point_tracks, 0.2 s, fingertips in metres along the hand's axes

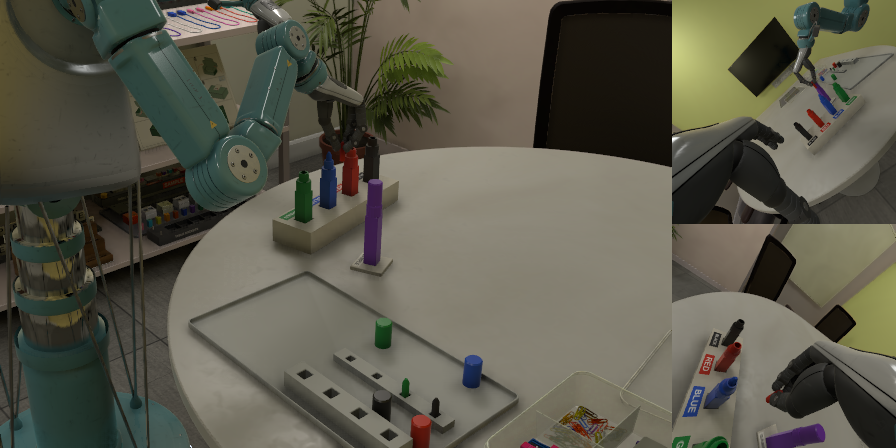R 10 -145 1519, 3 89 46, 94 -18 30, 0, tips 15 38 124, 21 55 126, 5 52 125. L -115 -354 1839, 17 94 28, -73 -7 68, 96, tips 15 12 123, 21 -106 124, 4 -106 125. Base. Camera 747, 2 -89 -45
0: (339.2, 77.3, 1.463)
1: (335.5, 142.8, 1.516)
2: (346.1, 141.1, 1.522)
3 thumb: (0.015, 0.038, 0.124)
4 index: (0.021, 0.055, 0.126)
5 middle: (0.005, 0.052, 0.125)
10: (271.2, 3.9, 1.805)
11: (264.0, 61.7, 1.878)
12: (300.5, 58.4, 1.799)
13 thumb: (0.015, 0.012, 0.123)
14 index: (0.021, -0.106, 0.124)
15 middle: (0.004, -0.106, 0.125)
base: (0.000, 0.000, 0.000)

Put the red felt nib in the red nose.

0: (345.2, 68.0, 1.515)
1: (342.5, 131.5, 1.568)
2: (352.3, 129.5, 1.575)
3 thumb: (0.016, 0.047, 0.121)
4 index: (0.021, 0.048, 0.123)
5 middle: (0.005, 0.049, 0.123)
10: (271.2, 3.9, 1.805)
11: (264.0, 61.7, 1.878)
12: (300.4, 58.4, 1.799)
